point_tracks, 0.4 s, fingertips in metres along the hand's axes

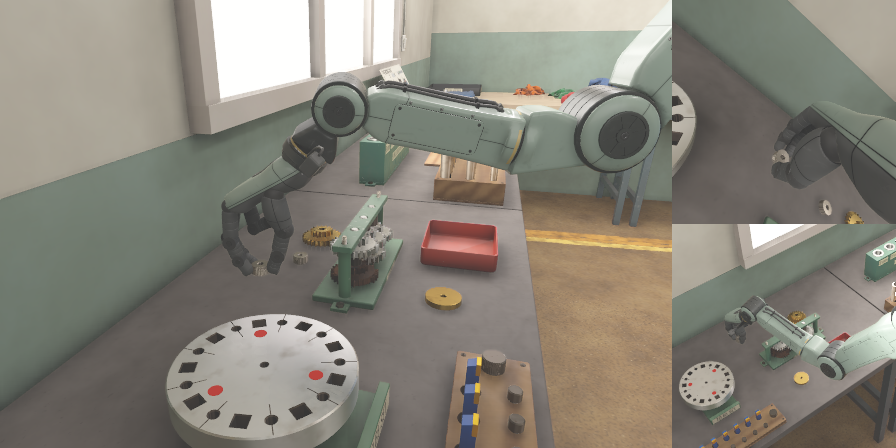R -113 57 712, 2 93 36, -97 -7 24, 18, tips 19 37 149, 31 73 150, 8 75 150, -14 51 67. Base. Camera 395, -1 -93 -37
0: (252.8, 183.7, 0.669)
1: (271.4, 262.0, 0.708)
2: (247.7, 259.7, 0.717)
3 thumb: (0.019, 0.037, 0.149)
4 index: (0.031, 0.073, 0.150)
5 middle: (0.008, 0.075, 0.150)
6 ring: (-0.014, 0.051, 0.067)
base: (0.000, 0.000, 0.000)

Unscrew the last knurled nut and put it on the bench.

0: (250.5, 220.6, 0.687)
1: (263.4, 294.3, 0.728)
2: (249.9, 292.2, 0.734)
3 thumb: (0.020, 0.051, 0.145)
4 index: (0.029, 0.065, 0.148)
5 middle: (0.008, 0.068, 0.148)
